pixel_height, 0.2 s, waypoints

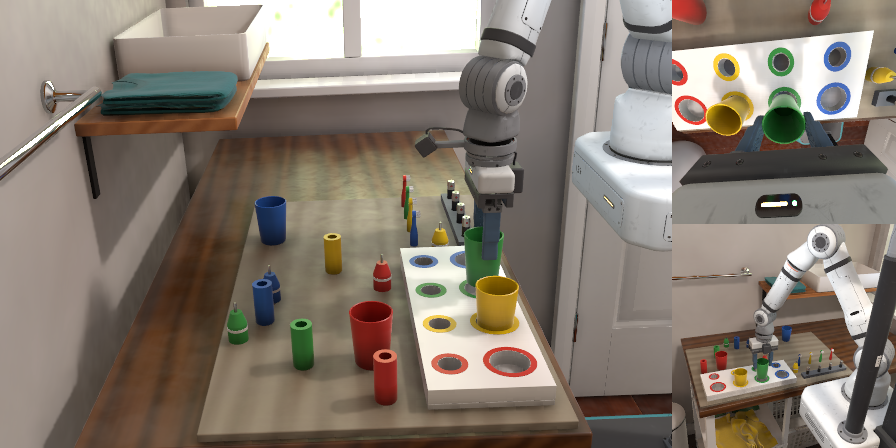R 194 454 969, -1 100 0, -1 0 100, 55. Base. Camera 570, -2 40 92, 100 4 0

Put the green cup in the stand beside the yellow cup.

R484247106500500500497 B500500500
